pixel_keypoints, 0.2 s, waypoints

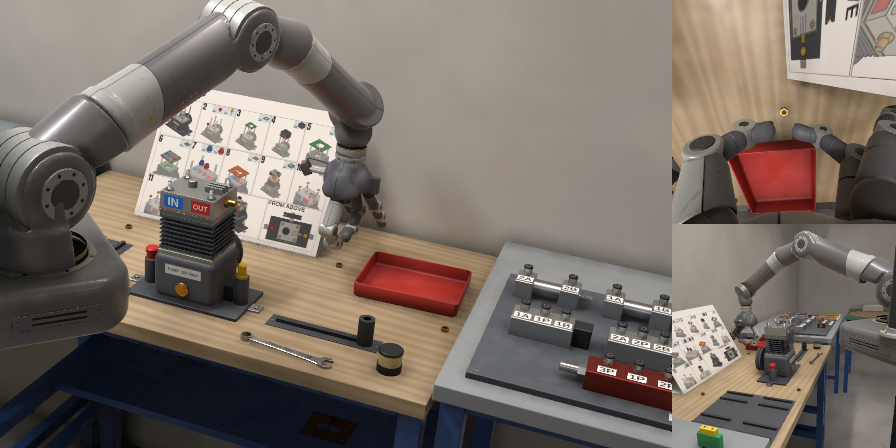R 11 37 1879, -9 92 39, 45 -31 84, 20, tips 0 -23 158, 30 123 158, 0 20 160, -30 125 157. Base. Camera 1596, 9 -92 -39

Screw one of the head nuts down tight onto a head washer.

R510447501500535503508526500t500500500i500502499m500500500r500500500 B500500500
